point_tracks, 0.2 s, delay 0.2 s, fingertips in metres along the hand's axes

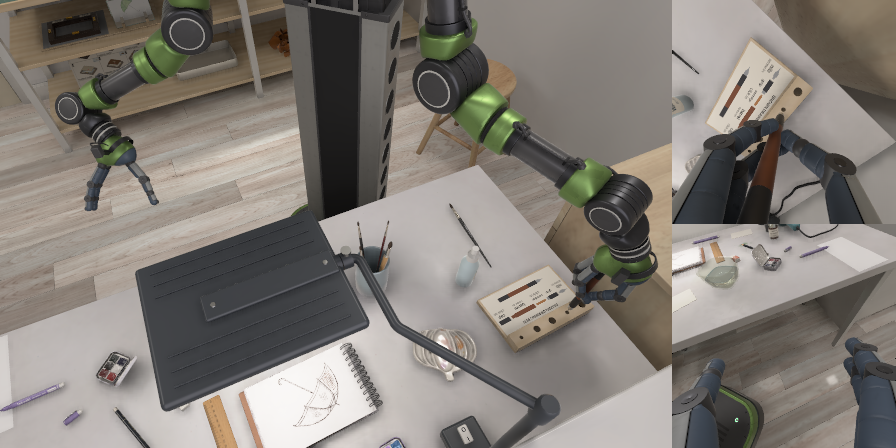R -504 -53 1094, 9 99 8, -100 9 0, 126, tips 0 -75 146, 12 74 147, -12 74 147. L 486 135 890, -7 59 80, 85 46 -26, 0, tips 0 4 144, 12 -14 147, -12 0 145. Base. Camera 922, -3 -60 -80
0: (114.5, 149.5, 1.084)
1: (152.0, 197.8, 1.094)
2: (90.3, 203.5, 1.094)
3 thumb: (0.000, -0.075, 0.146)
4 index: (0.012, 0.074, 0.147)
5 middle: (-0.012, 0.074, 0.147)
10: (624.4, 260.1, 0.793)
11: (593.7, 295.8, 0.887)
12: (583.4, 290.7, 0.892)
13 thumb: (0.000, 0.004, 0.144)
14 index: (0.012, -0.014, 0.147)
15 middle: (-0.012, 0.000, 0.145)
base: (0.000, 0.000, 0.000)

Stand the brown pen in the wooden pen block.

0: (114.4, 149.5, 1.084)
1: (151.9, 197.9, 1.094)
2: (90.3, 203.5, 1.094)
10: (623.4, 260.9, 0.795)
11: (593.2, 296.5, 0.889)
12: (582.6, 291.2, 0.894)
13 thumb: (0.000, -0.006, 0.139)
14 index: (0.012, -0.002, 0.143)
15 middle: (-0.012, 0.004, 0.143)
